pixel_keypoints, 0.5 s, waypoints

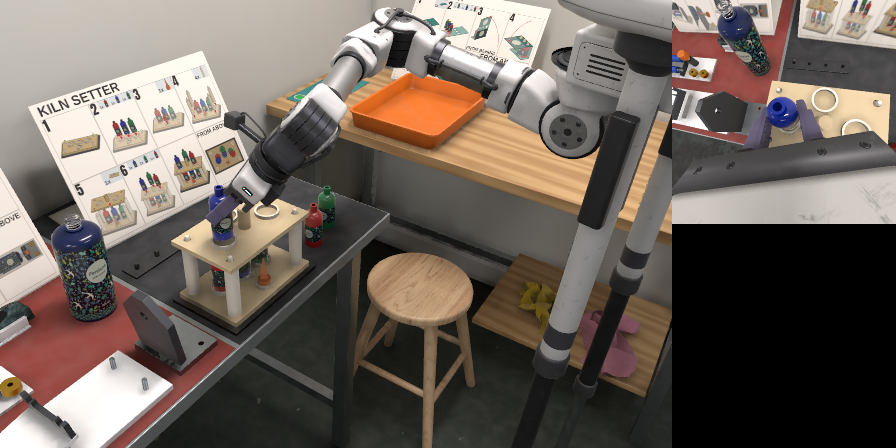R -187 -24 1022, -67 51 54, 23 -55 80, 35. Camera 1564, 3 -82 -57

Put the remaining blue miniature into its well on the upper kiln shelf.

R430424505383490519388480492
